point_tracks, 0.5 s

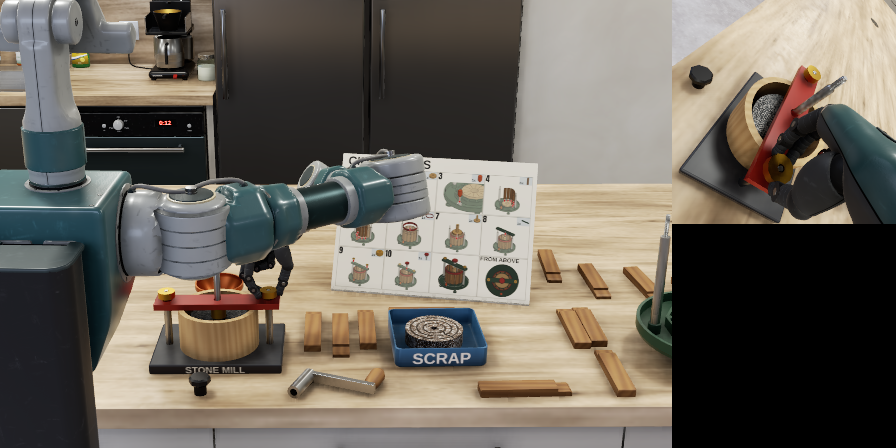R -125 121 1811, 2 94 35, -100 2 -1, 21, tips 12 28 124, 24 65 125, 6 64 124, -10 40 61, -21 40 55. Base. Camera 879, 0 -94 -35
0: (264.7, 228.0, 1.769)
1: (278.5, 288.7, 1.811)
2: (256.3, 289.1, 1.811)
3: (0.012, 0.028, 0.124)
4: (0.024, 0.065, 0.125)
5: (0.006, 0.064, 0.124)
6: (-0.010, 0.040, 0.061)
7: (-0.021, 0.040, 0.055)
base: (0.000, 0.000, 0.000)

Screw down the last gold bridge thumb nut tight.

0: (263.0, 229.0, 1.770)
1: (270.8, 292.4, 1.800)
2: (261.2, 288.4, 1.819)
3: (0.020, 0.041, 0.120)
4: (0.023, 0.059, 0.123)
5: (0.006, 0.060, 0.123)
6: (-0.010, 0.041, 0.057)
7: (-0.021, 0.041, 0.052)
